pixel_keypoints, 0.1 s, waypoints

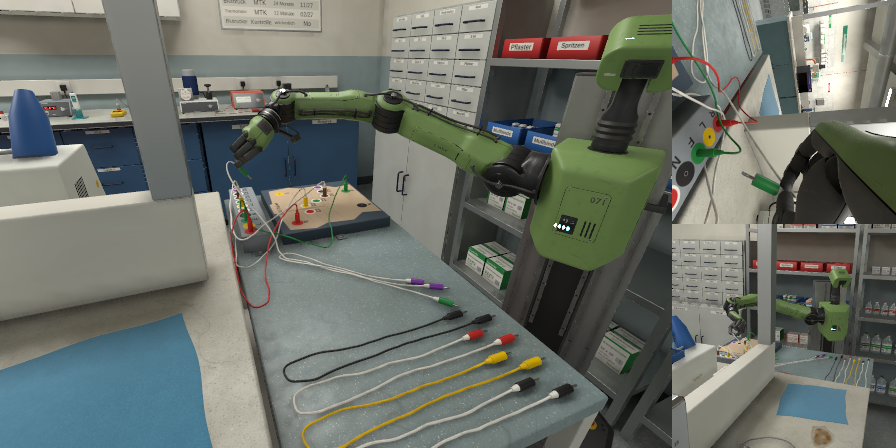R -247 -138 817, -72 70 5, 21 28 -94, 0, tips 16 37 107, 19 52 108, 7 45 63, -10 42 56. Base. Camera 411, 1 -89 -45

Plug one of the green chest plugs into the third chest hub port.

R425372566390413571389415573t502515491i502488492m500500500r500500500 B500500500
